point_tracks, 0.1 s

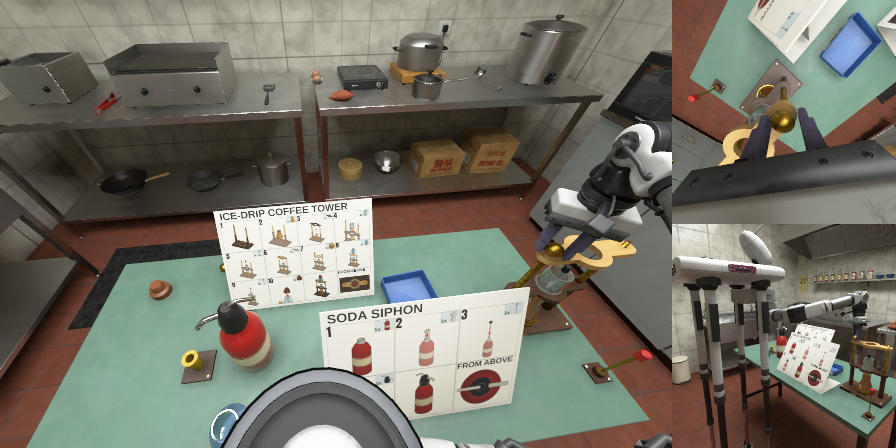R 440 50 511, 0 70 72, -88 -34 33, 38. Base. Head -7 46. Camera 1475, 0 -70 -72
0: (597.7, 202.8, 0.425)
1: (570.8, 253.2, 0.502)
2: (537.0, 242.5, 0.521)
base: (0.000, 0.000, 0.000)
head: (-0.122, 0.799)

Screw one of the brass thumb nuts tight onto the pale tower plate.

0: (597.8, 202.9, 0.425)
1: (559.6, 249.7, 0.508)
2: (547.8, 246.0, 0.515)
head: (-0.124, 0.798)
